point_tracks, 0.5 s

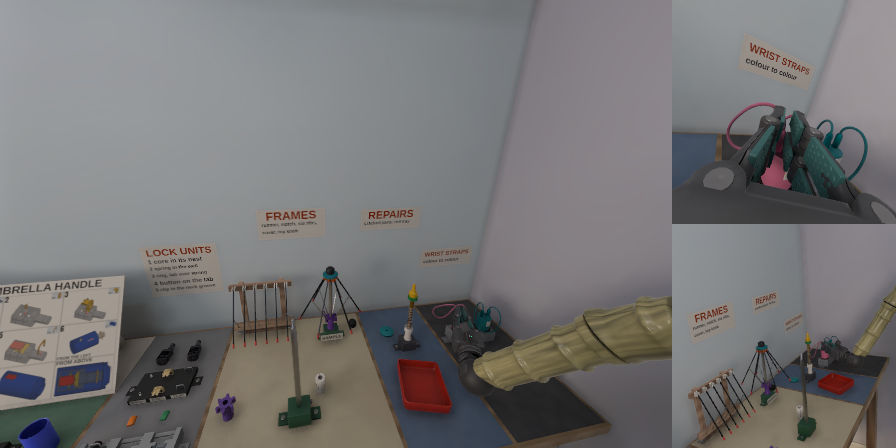R 449 328 835, 29 -39 87, 96 10 -27, 10. Base. Camera 707, 0 -95 -33
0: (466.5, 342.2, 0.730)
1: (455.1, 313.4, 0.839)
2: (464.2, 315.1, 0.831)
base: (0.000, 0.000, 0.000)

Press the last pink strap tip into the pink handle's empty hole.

0: (466.4, 343.5, 0.731)
1: (456.6, 314.8, 0.839)
2: (462.7, 316.0, 0.833)
